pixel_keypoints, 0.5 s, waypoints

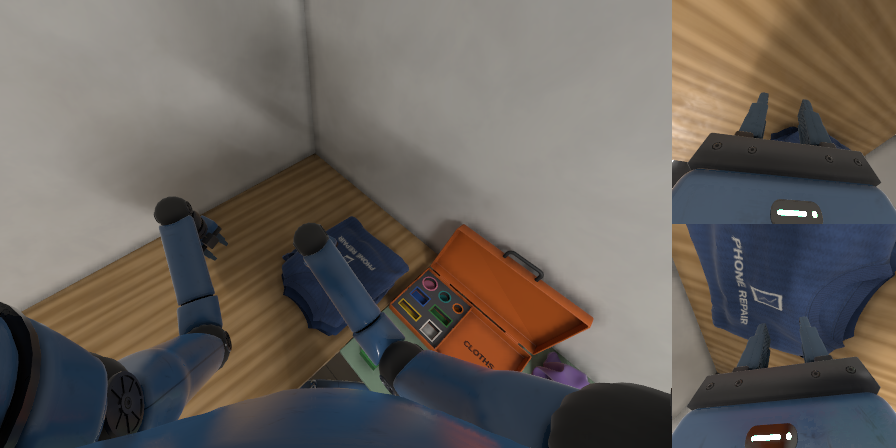R -25 111 812, 14 34 93, -46 85 -24, 43. L -367 77 836, 7 47 88, 48 -79 38, 43. Base. Head 3 54. Camera 1687, 0 -58 -81

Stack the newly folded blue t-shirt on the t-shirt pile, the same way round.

R478541511490543510479570509 L374503525397519519384543519 B500500500 E500500
